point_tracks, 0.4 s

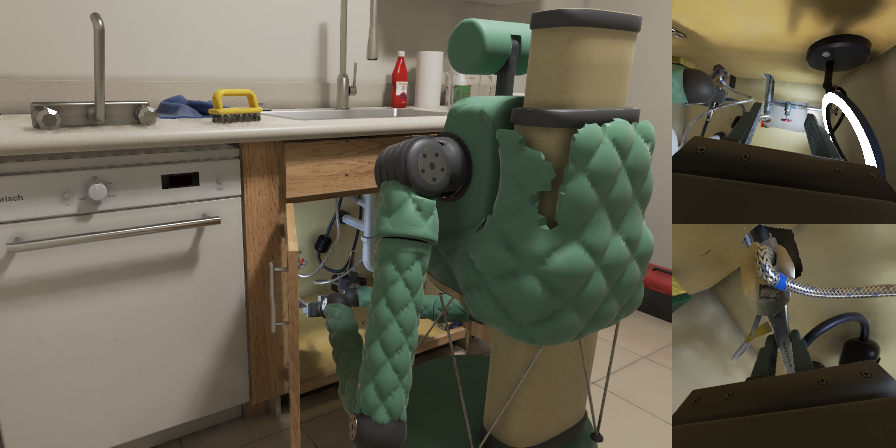R 57 212 2086, -9 -30 95, -98 -15 -14, 21. L -69 292 1665, -35 20 92, -94 -1 -35, 60. Base. Camera 906, 1 -96 -28
0: (351.8, 284.8, 1.972)
1: (353.0, 273.6, 2.089)
2: (343.7, 272.3, 2.083)
10: (326.3, 307.6, 1.555)
11: (303.2, 309.9, 1.651)
12: (325.8, 308.6, 1.679)
base: (0.000, 0.000, 0.000)

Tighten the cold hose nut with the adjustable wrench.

0: (358.5, 286.6, 1.977)
1: (356.8, 275.8, 2.093)
2: (352.7, 273.8, 2.089)
10: (326.3, 307.5, 1.554)
11: (303.2, 309.7, 1.650)
12: (325.8, 308.4, 1.678)
